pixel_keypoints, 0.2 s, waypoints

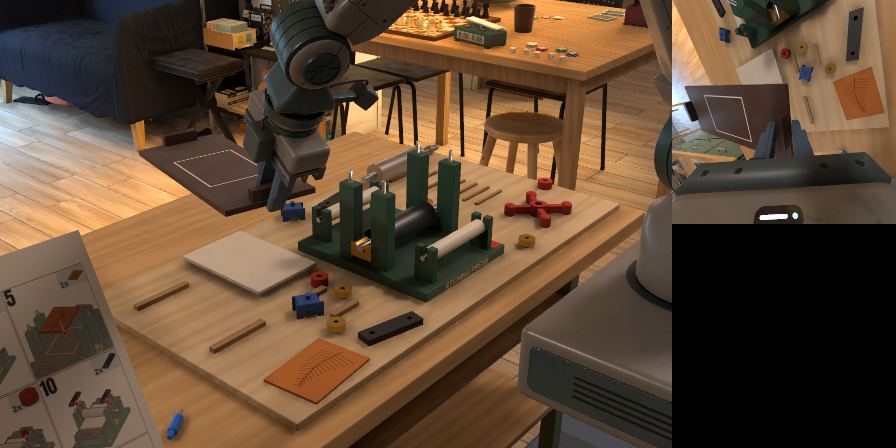R -79 -38 1029, -24 64 73, 49 73 -48, 22. Base. Camera 615, -2 -91 -42

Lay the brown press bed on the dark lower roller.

R451326515437420516442438525 B500500500
